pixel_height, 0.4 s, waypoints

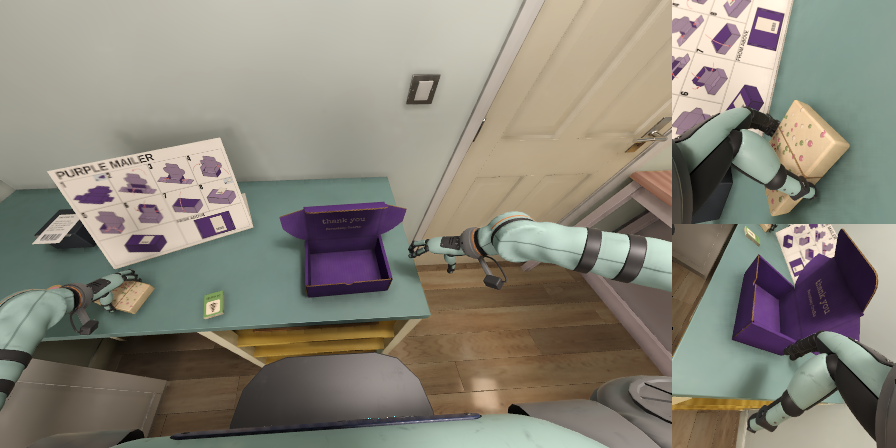R 242 504 289, 4 100 8, -87 0 49, 81, tips 13 -10 103, 17 88 105, 4 90 105. L -584 604 243, -25 97 6, -21 0 -98, 73, tips 13 3 105, 18 -83 105, 4 -82 105. Base. Head -3 49. Camera 622, 0 77 63, 100 0 0

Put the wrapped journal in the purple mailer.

R429261118t500500500i500501499m500500499 L122292024500500500484t500483501i500512501m500507500 B500500500
